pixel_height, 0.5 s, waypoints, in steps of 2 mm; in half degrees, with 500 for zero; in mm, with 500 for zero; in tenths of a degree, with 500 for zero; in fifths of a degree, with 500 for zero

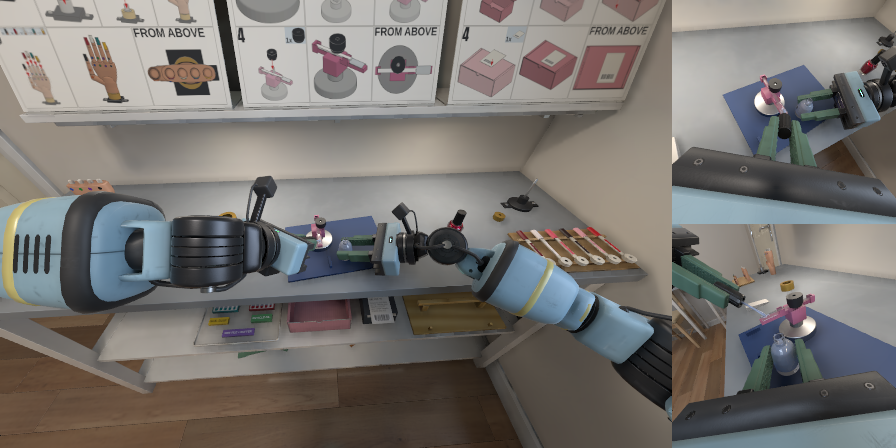R 21 400 347, -92 30 25, 26 -1 97, 32. L -59 330 302, 38 66 65, 86 0 -51, 16. Base. Head -1 43. Camera 1211, 0 68 73, 100 0 0

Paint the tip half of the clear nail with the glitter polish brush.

R344249403499500499489 L306240441499500500492 B500500500 E500499
